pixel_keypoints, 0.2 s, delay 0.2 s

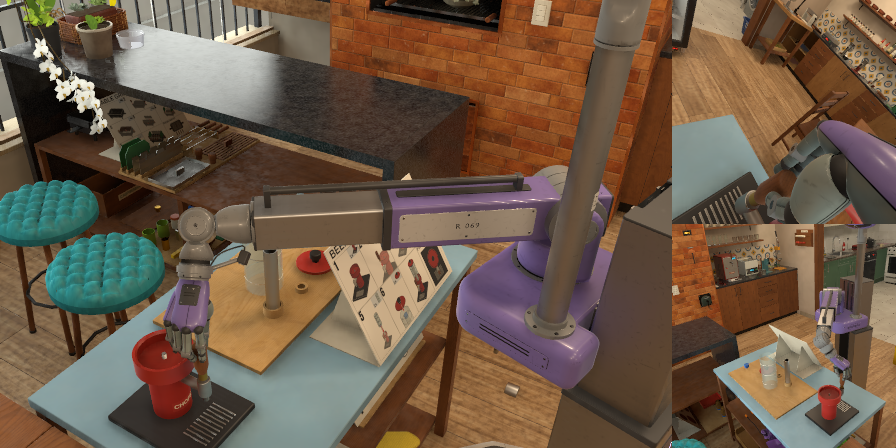R -251 234 1241, 0 84 54, -10 54 -84, 20, tips 15 30 122, 21 64 123, 4 67 123, -12 60 120, -28 62 108. Base. Camera 1096, 1 -84 -54

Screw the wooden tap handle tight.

R357612498370681492360692506t502515495i499491498m500495498r500501500l500500500 B500500500
